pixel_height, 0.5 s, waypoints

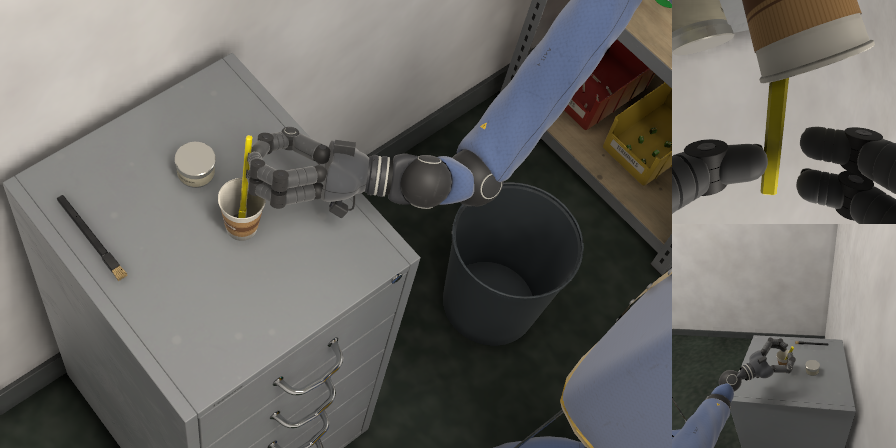R -18 1398 909, -99 0 11, -10 -38 -92, 19, tips 0 -22 158, 15 19 160, -15 20 159. Camera 1540, 7 86 50, 100 -8 0

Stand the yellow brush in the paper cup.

R249156141500500500533t500483506i500519506m500519507
